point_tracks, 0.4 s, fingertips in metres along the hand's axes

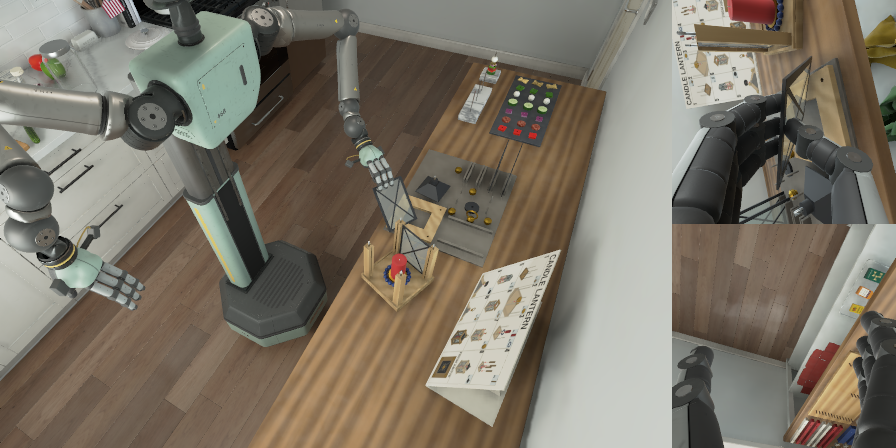R -508 152 882, 6 61 79, 99 2 -10, 126, tips 0 -75 145, 23 74 147, 0 74 147, -23 74 147. L 168 -136 1413, 44 89 -11, -16 20 97, 0, tips 0 9 143, 23 -6 146, 0 -6 146, -23 -5 146. Base. Camera 1188, -6 -60 -80
0: (69.7, 264.0, 0.787)
1: (70.6, 291.6, 0.890)
2: (133.6, 294.3, 0.875)
3 thumb: (0.000, -0.075, 0.145)
4 index: (0.023, 0.074, 0.147)
5 middle: (0.000, 0.074, 0.147)
6 ring: (-0.023, 0.074, 0.147)
10: (367.8, 153.8, 1.425)
11: (382.4, 184.7, 1.422)
12: (384.0, 183.0, 1.403)
13 thumb: (0.000, 0.009, 0.143)
14 index: (0.023, -0.006, 0.146)
15 middle: (0.000, -0.006, 0.146)
16 ring: (-0.023, -0.005, 0.146)
base: (0.000, 0.000, 0.000)

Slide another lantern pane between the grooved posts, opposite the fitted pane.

0: (69.6, 264.0, 0.787)
1: (70.5, 291.5, 0.890)
2: (133.5, 294.2, 0.875)
10: (371.3, 148.4, 1.383)
11: (383.6, 181.3, 1.402)
12: (385.7, 180.6, 1.383)
13 thumb: (0.000, -0.012, 0.131)
14 index: (0.023, 0.009, 0.139)
15 middle: (0.000, 0.004, 0.141)
16 ring: (-0.023, 0.009, 0.139)
